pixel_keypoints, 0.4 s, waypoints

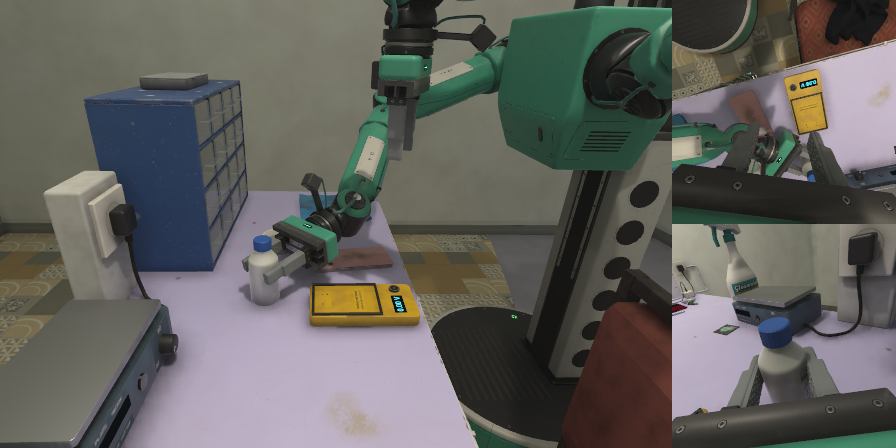R -118 70 608, -68 43 -60, -73 -30 61, 44. L 93 -112 562, -2 91 41, -38 37 -85, 54. Camera 375, 3 -91 -41

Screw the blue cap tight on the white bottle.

R478516502441584492408554512 L570249500
